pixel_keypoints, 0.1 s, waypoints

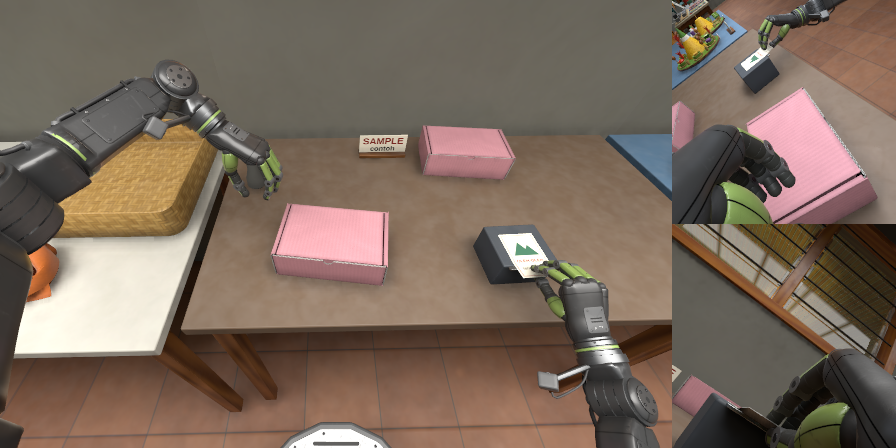R 403 97 593, -7 -40 91, -3 -92 -40, 0, tips 15 41 125, 21 54 125, 4 54 126, -13 52 122, -28 50 110. L -161 -65 601, 4 75 66, -99 -5 13, 31, tips 15 -24 124, 21 -70 125, 4 -70 125, -12 -70 122, -27 -73 109. Base. Head 0 49. Camera 592, 0 -66 -75

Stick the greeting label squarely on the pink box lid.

R758637476705581481707568481t500508497i500498499m500497499r501498500l500500500 L405366500409450499431451501t500500500i500500500m500499500r500500500l500499500 B500500500 E501499
